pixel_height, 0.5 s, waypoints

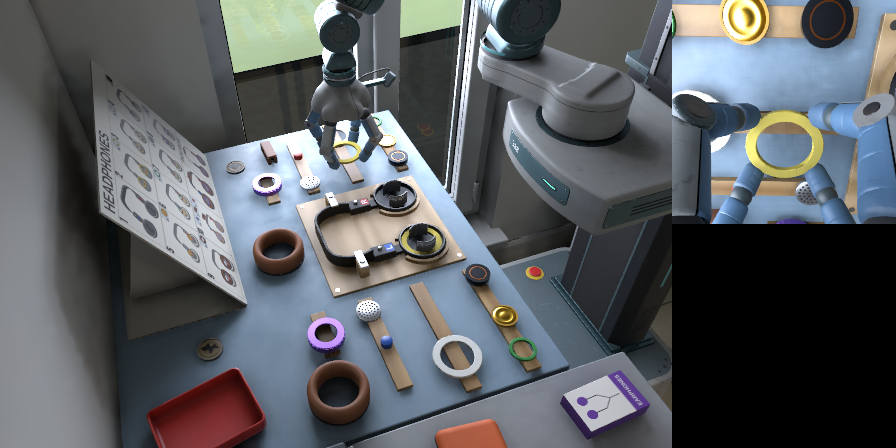R -24 730 956, 0 100 1, -44 1 -90, 64, tips 0 -41 157, 42 0 157, 0 42 157, -41 0 157. Camera 768, -4 70 71, 100 5 0

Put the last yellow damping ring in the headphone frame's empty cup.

R371154070500501500486t500507498i489500497m500489497r511500497
